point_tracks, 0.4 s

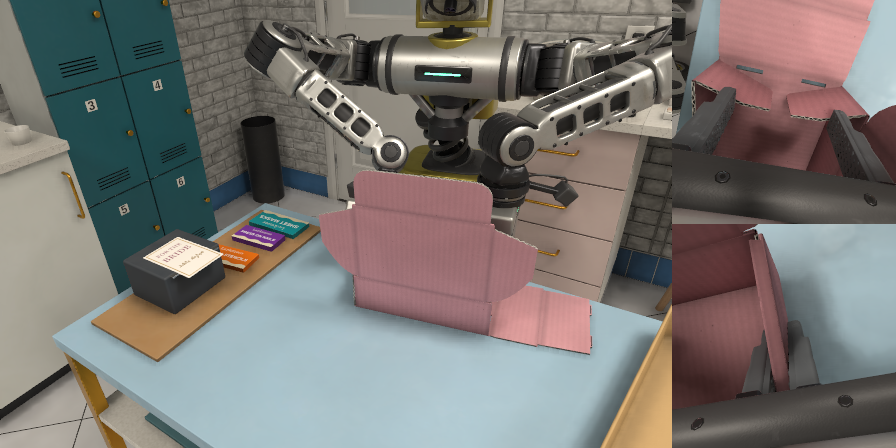R 57 86 856, -18 98 -4, -92 -15 37, 9. L 240 69 763, 5 87 49, -39 47 -79, 80. Base. Camera 534, -6 -86 -50
0: (379.9, 204.3, 0.861)
1: (375.7, 274.2, 0.851)
2: (360.0, 271.1, 0.861)
10: (499.8, 198.1, 0.704)
11: (486.1, 286.6, 0.723)
12: (495.5, 251.1, 0.803)
base: (0.000, 0.000, 0.000)

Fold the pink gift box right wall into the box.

0: (379.2, 215.0, 0.871)
1: (374.7, 284.2, 0.860)
2: (359.3, 281.0, 0.870)
10: (499.9, 206.4, 0.709)
11: (486.9, 293.9, 0.730)
12: (496.3, 257.2, 0.809)
base: (0.000, 0.000, 0.001)
